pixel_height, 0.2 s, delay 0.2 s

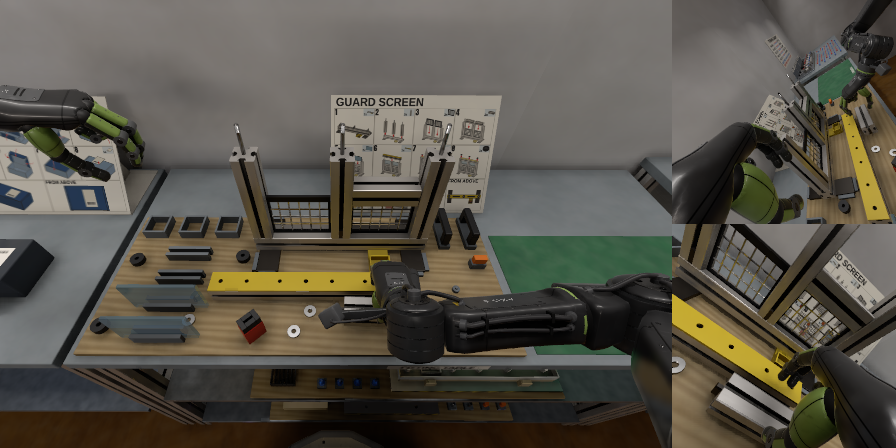R 84 535 281, 1 99 14, 3 -14 99, 56, tips 15 11 124, 24 83 125, 6 82 125, -10 40 66, -22 39 60. L -320 283 364, 32 94 11, -89 34 -32, 40, tips 15 -19 124, 24 -74 125, 7 -75 125, -10 -40 66, -21 -39 60. Base. Head 0 49. Camera 627, 0 75 66, 100 0 0

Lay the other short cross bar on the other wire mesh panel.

R378300085500500500501t500500500i500500500m500500500r500500500l501500500 L116163344500500500499t500500500i500500500m500500500r500500499l499500499 B500500500
